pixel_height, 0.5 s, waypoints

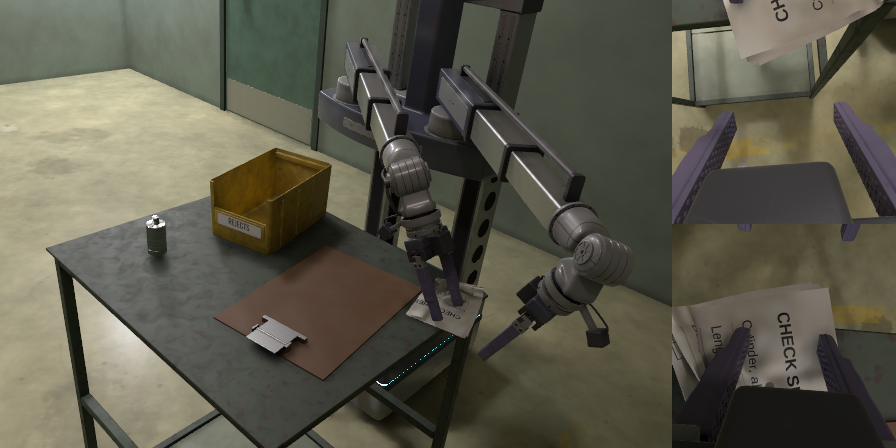R 249 607 854, 37 86 -34, -69 1 -73, 54. L 326 613 776, -34 89 32, 69 0 73, 79. Camera 623, 4 47 88, 100 -9 0

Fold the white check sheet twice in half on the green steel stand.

R446306016500500500501 L499340010
